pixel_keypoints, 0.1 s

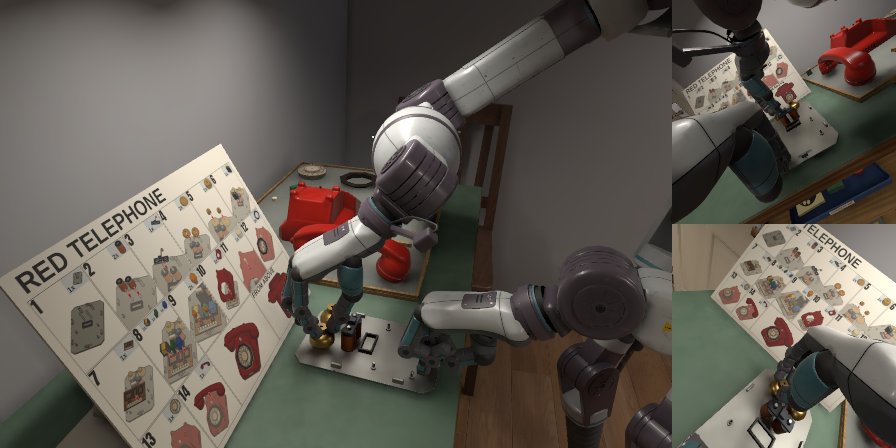R -20 146 722, -5 90 44, -100 -4 -4, 7, tips 18 43 153, 34 67 153, 9 73 154. L 128 200 679, -26 82 51, 91 39 -16, 0, tips 30 -54 100, 25 -63 154, 8 -54 93. Base. Camera 503, 1 -90 -44

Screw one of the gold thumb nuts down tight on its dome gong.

R488546496492651497479647505t504505499i500499500m500498500 L622625505596723504583714504t500499500i499493501m500500500 B500500500
